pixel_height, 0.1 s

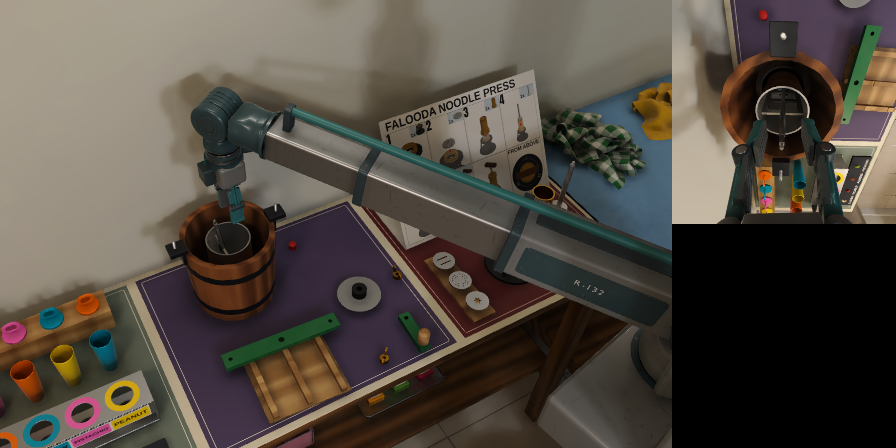R -188 986 959, 0 100 1, 53 0 -84, 39. Base. Camera 1234, 1 73 68, 100 -1 0

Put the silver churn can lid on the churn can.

R248203263500500500518 B500500500
